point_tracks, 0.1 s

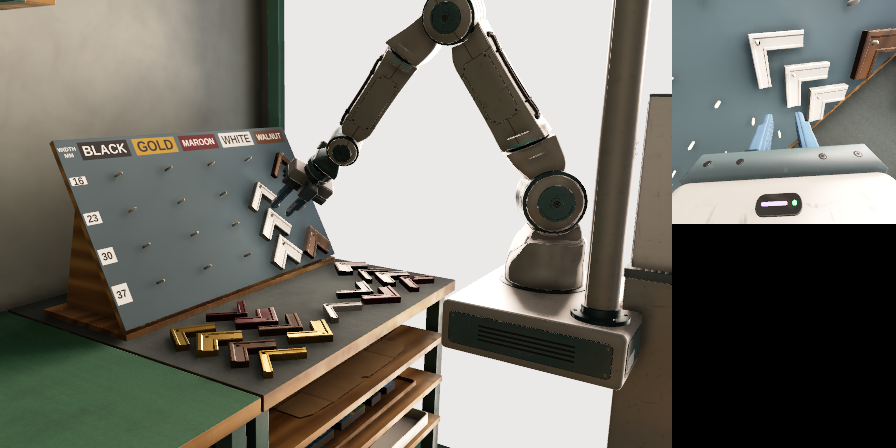R -123 -40 1483, -64 57 52, 77 46 44, 31. Camera 449, 1 -98 -20
0: (313.9, 174.2, 1.421)
1: (272.9, 200.5, 1.472)
2: (290.6, 210.8, 1.494)

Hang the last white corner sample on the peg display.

0: (319.2, 184.6, 1.376)
1: (283.9, 222.5, 1.421)
2: (304.1, 230.2, 1.439)
